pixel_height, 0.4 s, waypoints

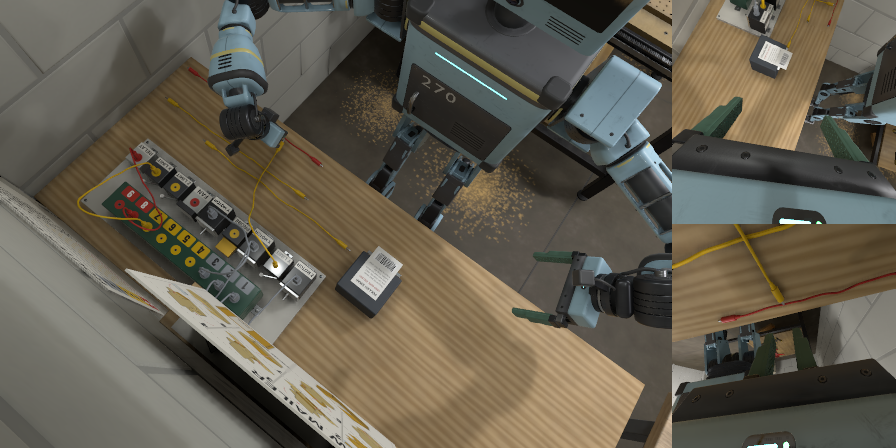R -78 1043 618, 33 84 42, -79 -1 62, 25. L 423 803 168, -52 81 27, 47 1 88, 110. Base. Camera 1140, 7 94 33, 100 -7 0

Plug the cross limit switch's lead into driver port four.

R279147011499496500500 L530283338 B500500500
